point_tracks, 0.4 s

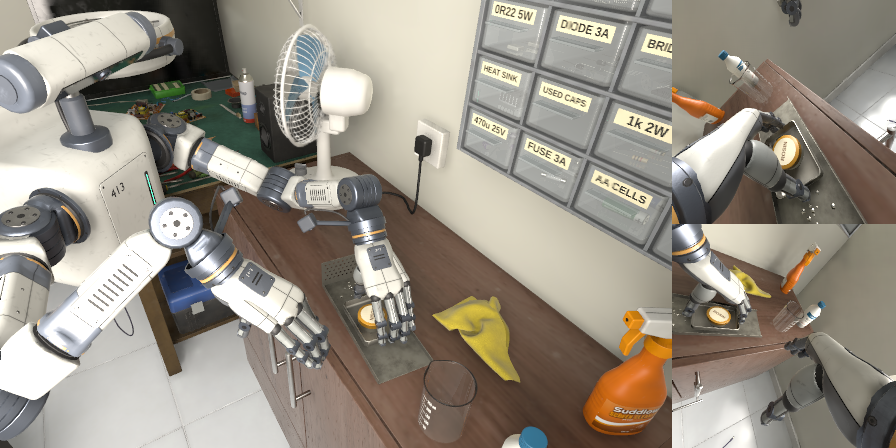R -75 159 622, 4 81 58, 96 12 -24, 96, tips 15 -12 123, 21 106 124, 4 106 125, -13 107 122, -28 104 102. L 65 164 789, 2 83 56, -34 -52 78, 96, tips 19 14 122, 21 -99 125, 4 -98 126, -12 -111 120, -28 -108 100. Camera 617, -1 -81 -59
0: (270.1, 273.0, 0.552)
1: (242.9, 329.8, 0.635)
2: (320.7, 345.0, 0.608)
3: (0.015, -0.012, 0.123)
4: (0.021, 0.106, 0.124)
5: (0.004, 0.106, 0.125)
6: (-0.013, 0.107, 0.122)
7: (-0.028, 0.104, 0.102)
10: (374.2, 263.3, 0.721)
11: (359.3, 294.5, 0.834)
12: (386.2, 339.7, 0.744)
13: (0.019, 0.014, 0.122)
14: (0.021, -0.099, 0.125)
15: (0.004, -0.098, 0.126)
16: (-0.012, -0.111, 0.120)
17: (-0.028, -0.108, 0.100)

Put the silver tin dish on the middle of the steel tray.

0: (270.2, 273.1, 0.552)
1: (242.9, 329.9, 0.635)
2: (320.8, 345.1, 0.608)
10: (374.2, 263.8, 0.722)
11: (359.3, 294.9, 0.835)
12: (386.1, 340.1, 0.744)
13: (0.017, 0.024, 0.118)
14: (0.021, -0.110, 0.122)
15: (0.003, -0.112, 0.124)
16: (-0.012, -0.120, 0.114)
17: (-0.028, -0.116, 0.093)
